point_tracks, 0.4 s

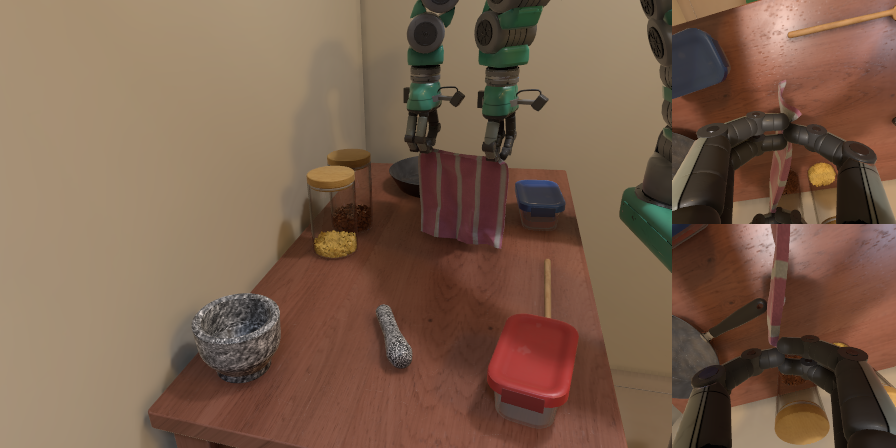R 187 -153 1093, 6 91 41, -56 37 -74, 0, tips 0 -8 129, 12 2 130, -12 1 130. L 315 -125 1012, 6 91 41, -56 37 -74, 0, tips 0 8 129, 12 -3 130, -12 -4 130. Camera 520, -6 -91 -41
0: (424.1, 93.6, 1.044)
1: (425.5, 149.7, 1.101)
2: (421.4, 152.2, 1.086)
3: (0.000, -0.008, 0.129)
4: (0.012, 0.002, 0.130)
5: (-0.012, 0.001, 0.130)
10: (499.5, 97.6, 0.963)
11: (493.7, 160.8, 1.005)
12: (497.0, 157.9, 1.019)
13: (0.000, 0.008, 0.129)
14: (0.012, -0.003, 0.130)
15: (-0.012, -0.004, 0.130)

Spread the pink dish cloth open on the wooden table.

0: (424.1, 93.5, 1.044)
1: (425.5, 149.7, 1.101)
2: (421.3, 152.2, 1.086)
3: (0.000, -0.002, 0.126)
4: (0.012, -0.004, 0.127)
5: (-0.012, -0.003, 0.127)
10: (499.5, 97.7, 0.963)
11: (493.7, 160.8, 1.005)
12: (497.0, 157.9, 1.019)
13: (0.000, 0.002, 0.125)
14: (0.012, 0.001, 0.128)
15: (-0.012, 0.001, 0.127)
